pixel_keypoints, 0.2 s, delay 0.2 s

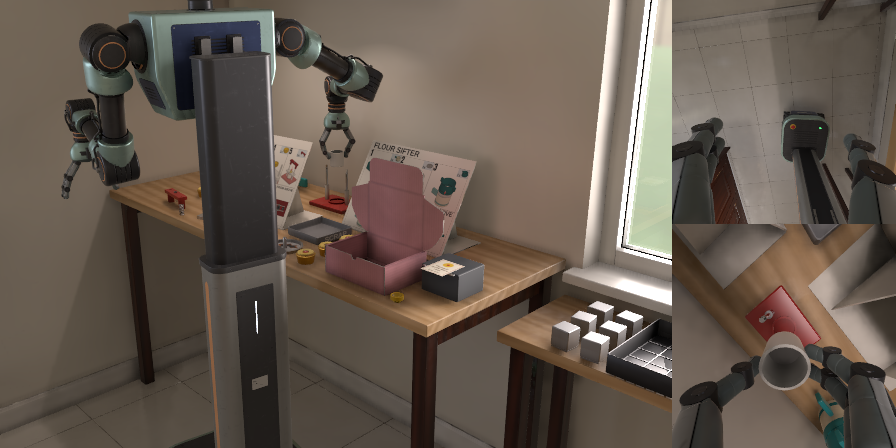R 3 -245 2574, 0 95 32, -99 5 -14, 42, tips 0 -30 145, 12 30 146, -12 29 146. L -733 -104 2207, 1 95 32, 84 -19 51, 126, tips 0 75 145, 12 -74 147, -12 -74 147. Base. Camera 796, -1 -95 -32

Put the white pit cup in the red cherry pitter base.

R500369508507418507493419508t500517495i500487497m500488497 L251388500 B500500500
